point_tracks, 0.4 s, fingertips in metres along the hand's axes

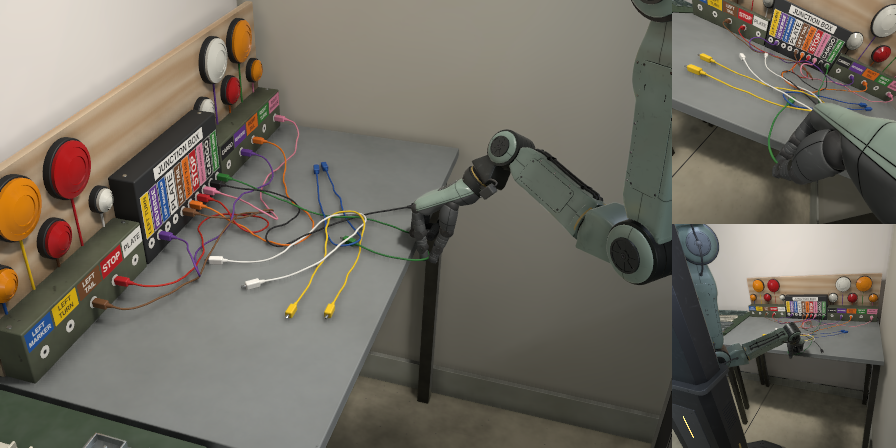R 188 58 1541, -9 94 34, -91 -22 36, 0, tips 19 48 150, 22 65 151, 8 53 89, -13 49 79. Base. Camera 880, -1 -84 -54
0: (436.6, 195.3, 1.501)
1: (433.2, 253.2, 1.538)
2: (423.7, 250.9, 1.545)
3 thumb: (0.019, 0.048, 0.150)
4 index: (0.022, 0.065, 0.151)
5 middle: (0.008, 0.053, 0.089)
6 ring: (-0.013, 0.049, 0.079)
base: (0.000, 0.000, 0.000)

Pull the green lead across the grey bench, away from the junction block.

0: (436.3, 176.6, 1.481)
1: (432.9, 235.7, 1.518)
2: (423.3, 233.4, 1.525)
3 thumb: (0.020, 0.064, 0.144)
4 index: (0.025, 0.049, 0.145)
5 middle: (0.008, 0.052, 0.085)
6 ring: (-0.013, 0.049, 0.075)
